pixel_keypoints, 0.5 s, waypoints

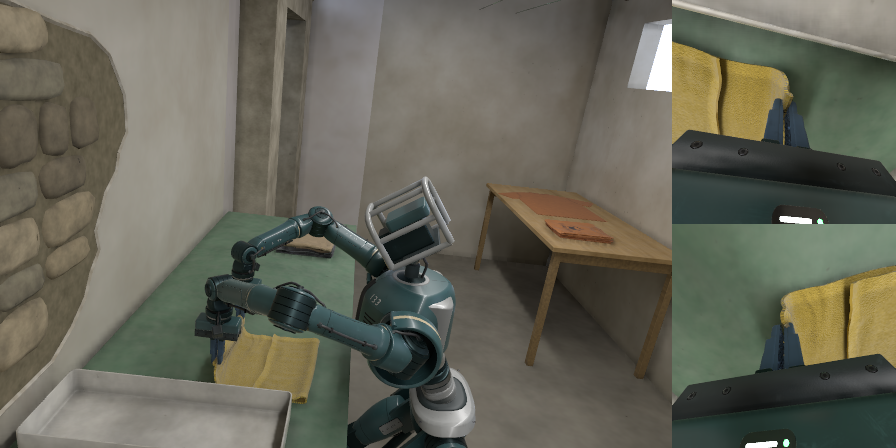R -299 283 1539, -11 94 31, 99 13 -3, 3. L -316 358 1307, -11 95 31, -99 -13 2, 5. Base. Camera 866, 10 -95 -31

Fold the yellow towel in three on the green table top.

R419572494412623494416624494 L399629494388687493395689494 B500500500
